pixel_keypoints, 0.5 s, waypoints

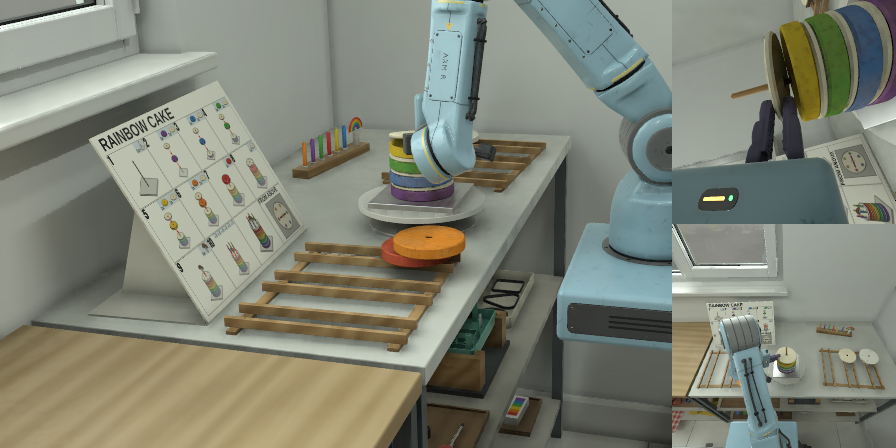R 147 -143 1692, -7 -18 98, 5 98 18, 10. Base. Camera 570, -5 -95 -31

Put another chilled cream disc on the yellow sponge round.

R599379496587356497587389496 B500500500
